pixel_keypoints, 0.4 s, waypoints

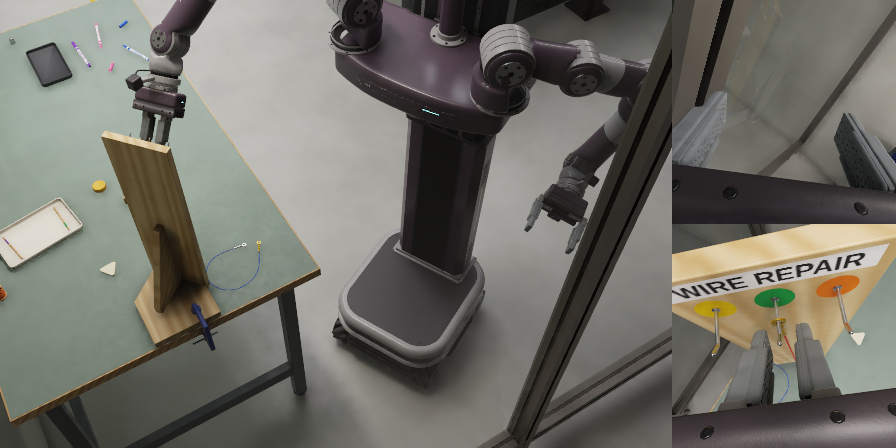R -387 -161 1571, -21 96 20, -94 -25 22, 23. L 489 28 1704, -46 75 -48, -87 -49 6, 94. Base. Camera 1575, -3 -61 -79

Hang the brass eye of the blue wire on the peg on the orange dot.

R329289502329376501311369501 L728459500690498500734535500 B500500500
